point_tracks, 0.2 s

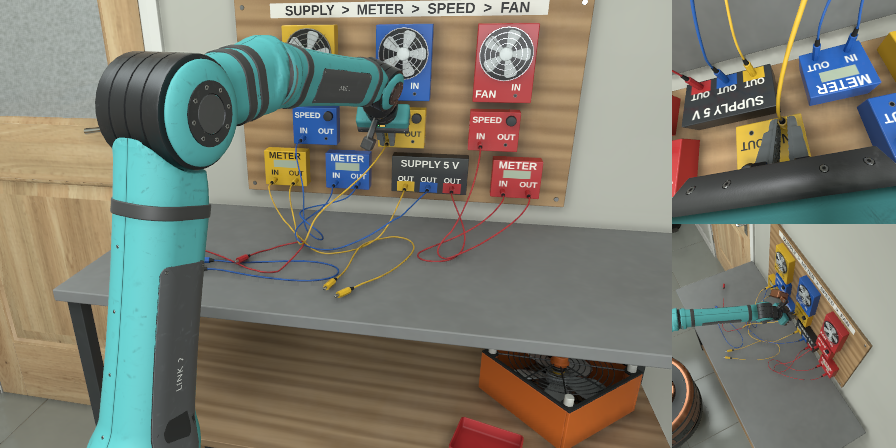R 119 -195 1254, 18 34 92, -97 -7 21, 11. Camera 499, -2 -93 -37
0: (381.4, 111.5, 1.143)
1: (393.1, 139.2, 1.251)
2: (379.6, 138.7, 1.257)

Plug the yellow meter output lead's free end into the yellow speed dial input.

0: (382.0, 110.3, 1.152)
1: (391.2, 137.8, 1.261)
2: (382.7, 137.4, 1.265)
